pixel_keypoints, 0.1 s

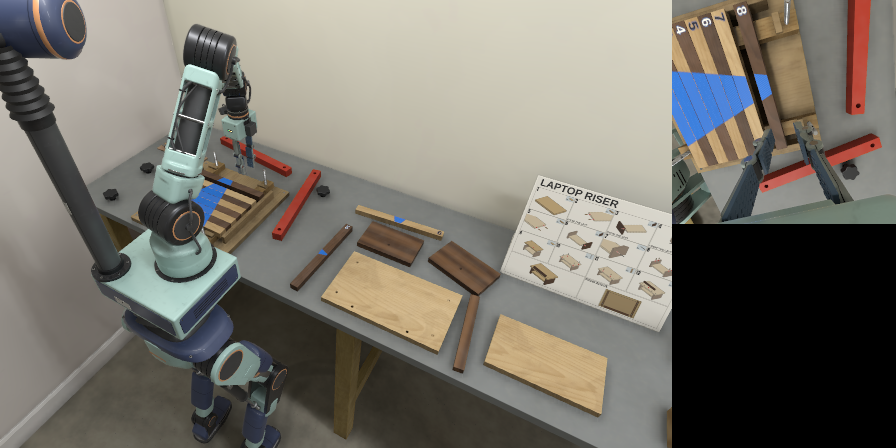R -295 -195 1437, -1 73 68, 47 -60 65, 36. Base. Camera 991, 2 -73 -68

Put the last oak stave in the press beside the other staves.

R421370497421424497430410497 B500500500
